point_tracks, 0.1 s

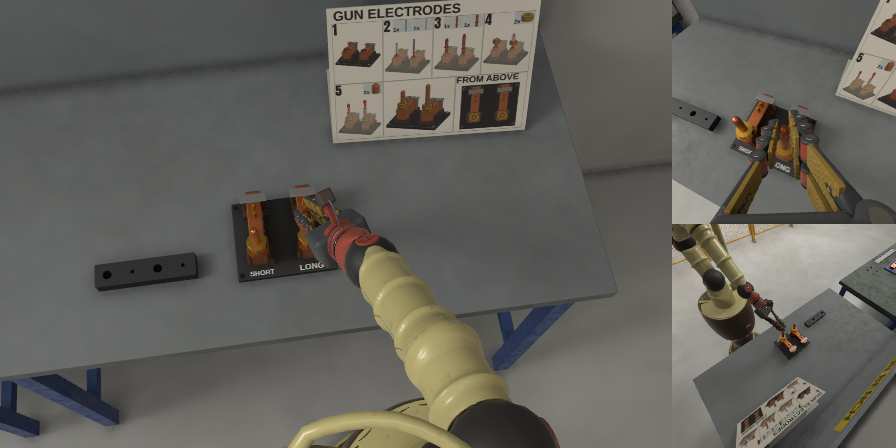R -50 -19 1329, -37 -27 89, 84 -50 20, 14. Camera 1428, 0 -39 -92
0: (331.6, 231.6, 1.223)
1: (298.5, 217.3, 1.326)
2: (314.9, 207.7, 1.333)

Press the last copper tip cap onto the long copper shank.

0: (331.5, 234.0, 1.230)
1: (300.2, 218.5, 1.334)
2: (313.4, 210.9, 1.340)
